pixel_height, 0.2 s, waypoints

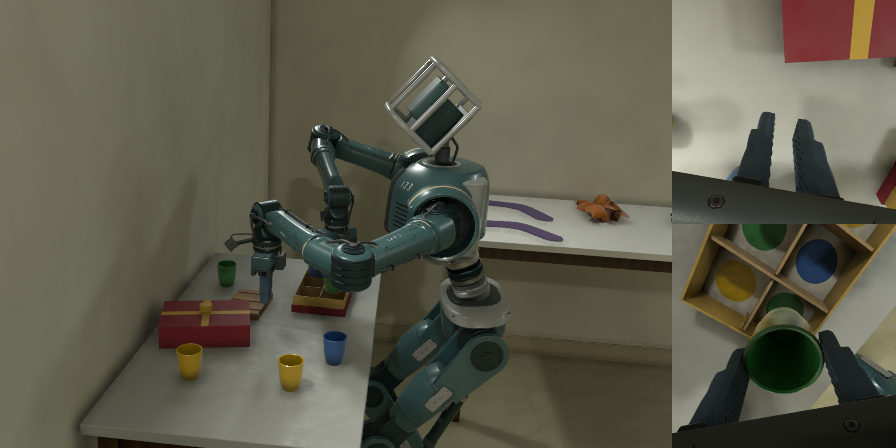R 28 709 1768, 0 100 0, 80 0 60, 56. L -138 692 1537, 0 100 0, 15 0 99, 17. Base. Camera 829, 1 31 95, 100 -5 0

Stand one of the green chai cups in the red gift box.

R333275100500500499495 L265295137 B500500500
